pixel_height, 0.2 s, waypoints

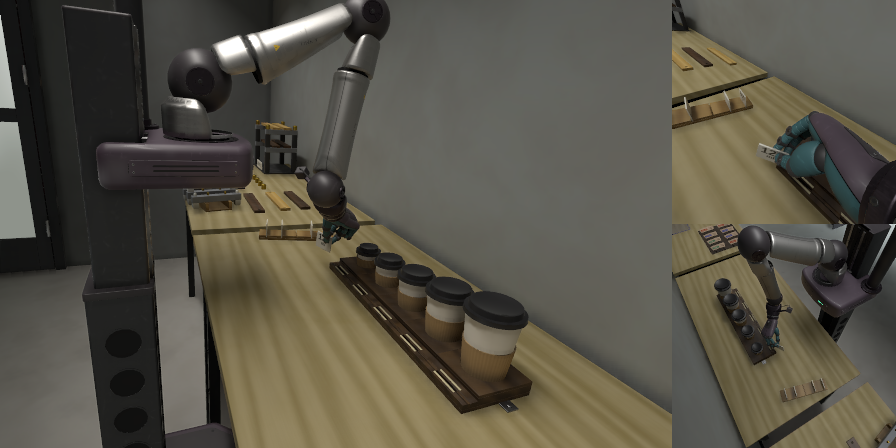R 8 359 999, -26 89 37, 69 -10 71, 0, tips 15 41 124, 24 53 125, 5 54 125, -10 43 56, -22 42 51. Base. Camera 448, 2 30 95, 100 -7 0

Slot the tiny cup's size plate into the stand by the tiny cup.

R337248078501542500500t502519492i498491496m500491496r500500500l500500500 B500500500
